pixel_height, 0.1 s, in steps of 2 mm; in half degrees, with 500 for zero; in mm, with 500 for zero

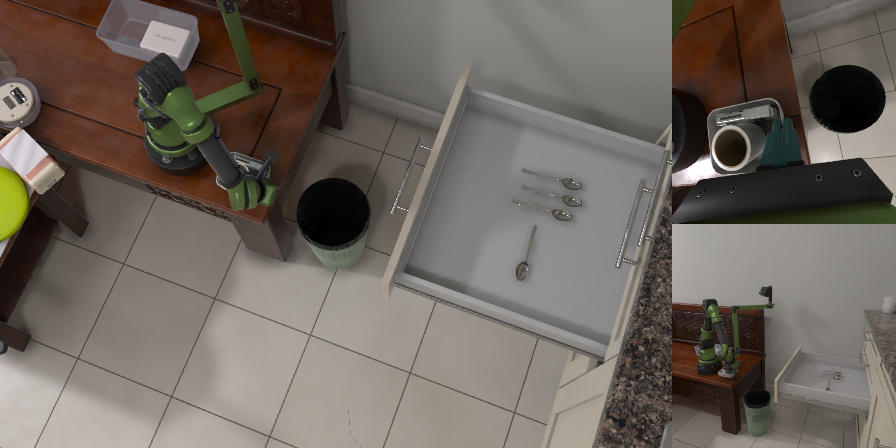R -270 1720 683, 6 88 47, 92 13 -37, 2. Camera 2208, -5 95 32, 100 6 0

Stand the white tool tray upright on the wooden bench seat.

R263184236500500500498
